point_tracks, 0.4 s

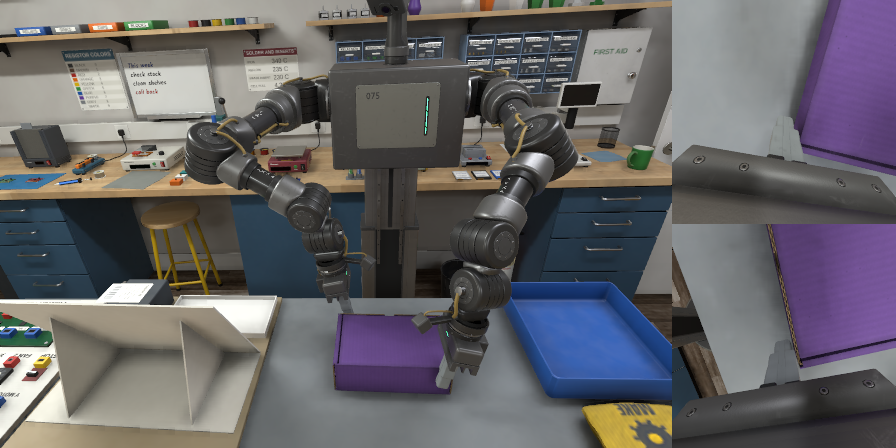R 30 210 898, 28 89 37, -9 41 -91, 0. L 202 294 716, -18 90 40, 6 -40 91, 0. Base. Camera 673, -5 -88 -47
0: (333.5, 269.2, 0.854)
1: (347.9, 309.2, 0.908)
2: (347.4, 314.5, 0.889)
10: (462.3, 329.2, 0.668)
11: (441.2, 375.1, 0.725)
12: (443.2, 383.3, 0.707)
base: (0.000, 0.000, 0.000)

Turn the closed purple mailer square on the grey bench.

0: (333.3, 271.1, 0.857)
1: (347.6, 311.0, 0.911)
2: (347.1, 316.2, 0.893)
10: (461.6, 330.6, 0.672)
11: (440.7, 376.4, 0.729)
12: (442.8, 384.6, 0.711)
